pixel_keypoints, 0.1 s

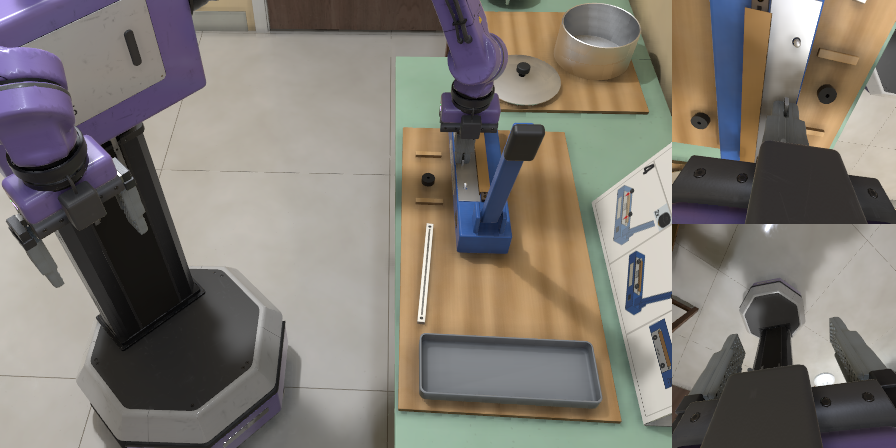R -264 23 744, 3 63 78, -74 54 -41, 94. L 227 -126 1221, 3 63 78, -100 -3 6, 3. Base. Camera 957, -3 -63 -78

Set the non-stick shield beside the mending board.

R222417500 L633313496620389497630390497 B500500500
